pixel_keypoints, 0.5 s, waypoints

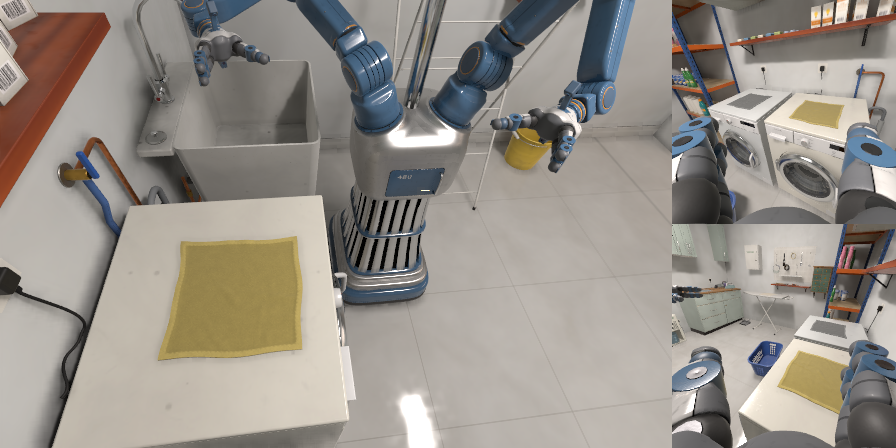R -232 -354 757, 51 75 -43, -86 39 -33, 115, tips 0 -72 116, 15 70 117, -15 70 117. L 395 -171 695, -81 50 -31, -59 -64 50, 115, tips 0 72 116, 15 -71 117, -15 -71 117. Camera 1615, 4 -60 -80

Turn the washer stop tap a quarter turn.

R388291612 L698402622
